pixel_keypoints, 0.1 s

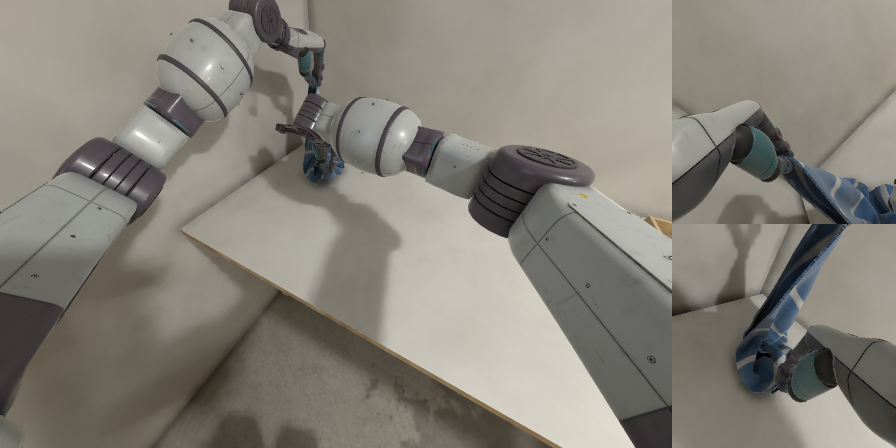R -33 -192 799, 1 67 75, 32 -71 63, 0, tips 19 55 151, 31 64 155, 6 61 151. L -66 -453 727, 9 32 95, -63 75 -19, 0, tips 20 -46 153, 31 -62 155, 8 -61 154. Base. Head 10 45. Camera 501, 0 -71 -71

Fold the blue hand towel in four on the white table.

R490366485490418487492414487t506529485i497475488m500494497 L471224500476287500480281500t506464484i497524489m499510495 B500500500
